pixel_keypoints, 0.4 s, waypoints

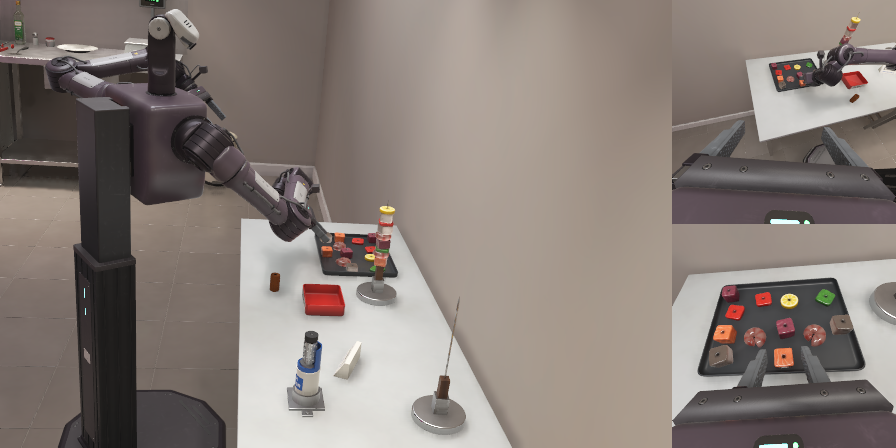R -39 37 2282, 63 68 38, 15 37 -91, 48. L -403 -348 2350, 66 74 13, -21 34 -92, 110. Base. Camera 950, 10 -93 -37

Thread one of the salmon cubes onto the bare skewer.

R466498509489528509492540509 L355303500372350500386338500
